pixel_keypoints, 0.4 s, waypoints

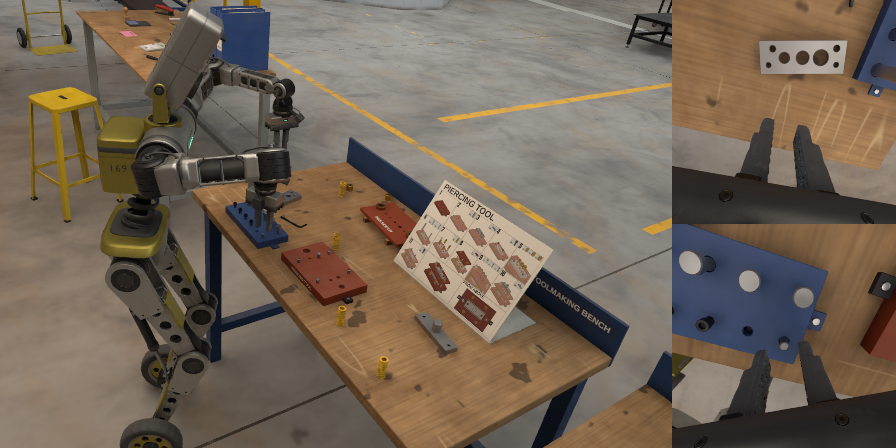R -227 4 1817, -10 85 51, 88 31 -35, 29. L -196 -275 2052, -10 85 51, -82 22 -53, 21. Base. Camera 1032, 10 -85 -51

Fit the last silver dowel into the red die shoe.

R428464509420510508433517508 L446336500439384500449382500 B500500500
